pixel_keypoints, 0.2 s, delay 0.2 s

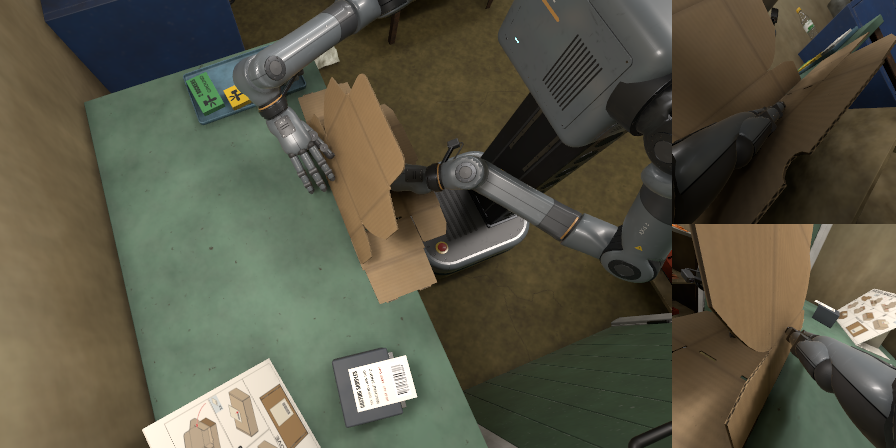R -56 -168 924, 29 30 91, 40 82 -40, 27, tips 55 104 74, 33 143 97, 6 153 101, -22 144 97. L 120 -97 976, -38 25 89, 92 17 34, 30, tips 59 -103 74, 33 -144 95, 6 -154 100, -22 -145 96. Base. Camera 1657, -1 -29 -96

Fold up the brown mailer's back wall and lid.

R470355504485371505494398507t510496500i500500499r500500500 L571417504551445501540441508t498500500i500503503m500507508r501507508 B500500500
